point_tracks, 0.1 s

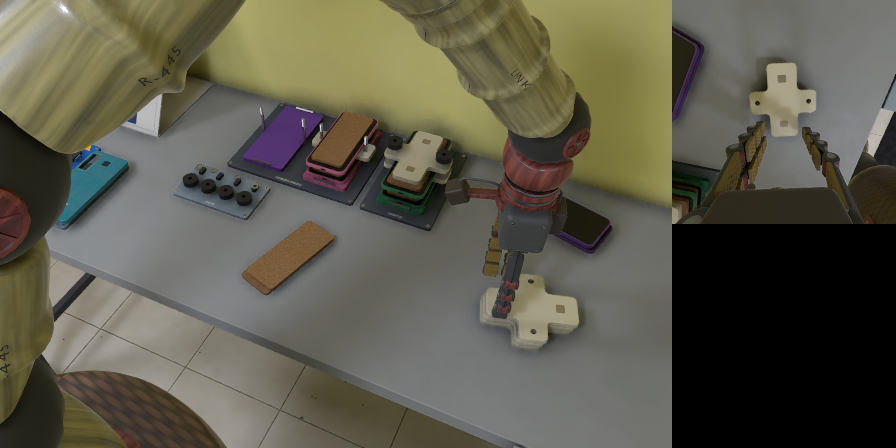R 225 84 846, 2 68 73, -17 73 -67, 58. Base. Camera 744, -2 -68 -73
0: (517.5, 225.3, 0.757)
1: (500.0, 262.7, 0.872)
2: (500.5, 308.2, 0.819)
base: (0.000, 0.000, 0.000)

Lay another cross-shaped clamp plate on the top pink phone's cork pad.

0: (516.4, 232.8, 0.766)
1: (499.2, 268.9, 0.881)
2: (499.6, 314.3, 0.828)
